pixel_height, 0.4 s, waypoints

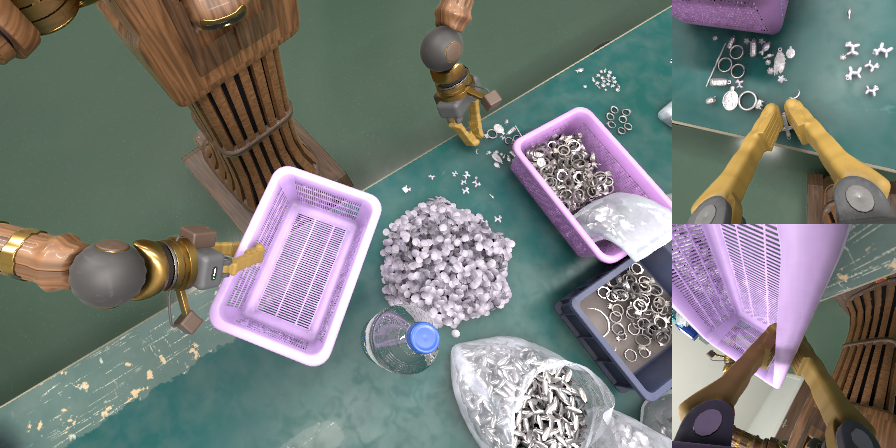R -130 561 135, 56 77 31, -80 40 45, 2. L 292 682 414, 51 78 -36, -57 0 -82, 4. Camera 698, 0 95 31, 100 0 0

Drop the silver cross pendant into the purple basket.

R251251138500500500498 L467133013501516500499
